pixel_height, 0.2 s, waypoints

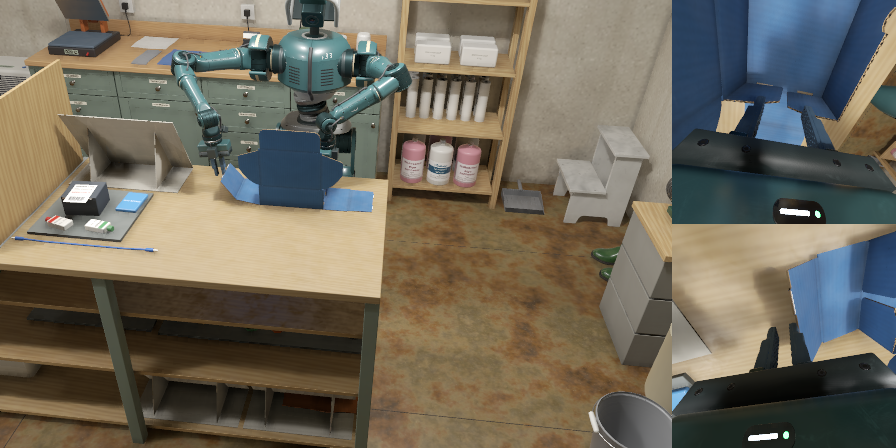R -395 1076 1935, 12 99 -1, 99 -12 -10, 16. L -12 1064 1894, -1 100 -2, 13 2 99, 51. Base. Camera 1156, 2 56 83, 100 -3 0

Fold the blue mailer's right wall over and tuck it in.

R225166104498500483503 L324179079502500499501 B500500500
